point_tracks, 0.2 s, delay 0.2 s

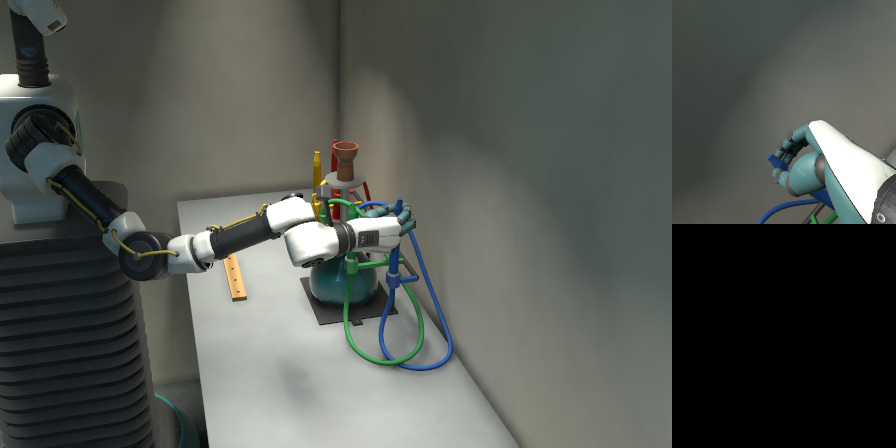R 123 -28 1349, 42 -39 82, 91 19 -37, 11, tips 15 35 124, 24 61 125, 6 61 125, -10 43 56, -22 41 51. Base. Camera 922, 1 -90 -44
0: (374.3, 232.9, 1.250)
1: (389.0, 207.7, 1.355)
2: (403.4, 210.6, 1.343)
3: (0.015, 0.035, 0.124)
4: (0.024, 0.061, 0.125)
5: (0.006, 0.061, 0.125)
6: (-0.010, 0.043, 0.056)
7: (-0.022, 0.041, 0.051)
base: (0.000, 0.000, 0.000)

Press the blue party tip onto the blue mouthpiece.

0: (371.2, 240.6, 1.258)
1: (388.3, 220.2, 1.365)
2: (397.5, 221.8, 1.357)
3: (0.017, 0.054, 0.117)
4: (0.022, 0.051, 0.122)
5: (0.006, 0.050, 0.120)
